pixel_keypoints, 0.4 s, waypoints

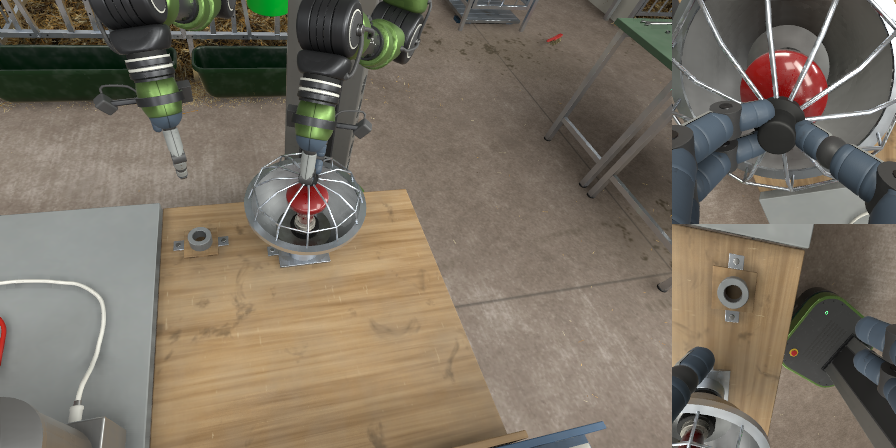R -284 -135 680, -20 46 87, -43 -83 34, 90, tips 0 -54 145, 12 52 146, -12 53 147. L -46 -89 681, -12 55 82, -14 81 -57, 12, tips 0 13 142, 12 -14 144, -12 -17 145. Base. Camera 715, 12 -60 -79

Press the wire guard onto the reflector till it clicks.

R323308498346424498327348500t500500500i500500500m500500500 L478340497472426503474414493t500483493i500515495m500517494 B500500500
